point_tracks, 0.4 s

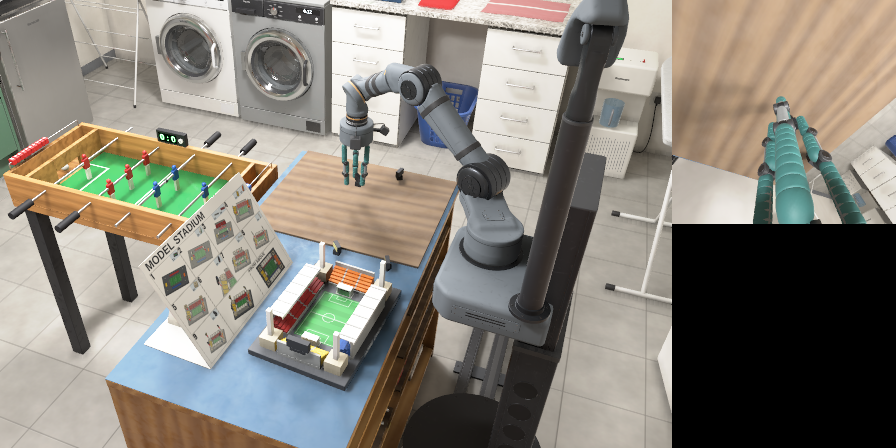R 59 -142 2007, -1 79 61, -83 -34 43, 40. Base. Camera 1173, 1 -80 -60
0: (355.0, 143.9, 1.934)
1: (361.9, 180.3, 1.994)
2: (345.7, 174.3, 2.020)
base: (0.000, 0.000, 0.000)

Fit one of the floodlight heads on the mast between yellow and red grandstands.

0: (343.9, 152.6, 1.845)
1: (350.6, 190.2, 1.905)
2: (336.5, 184.9, 1.928)
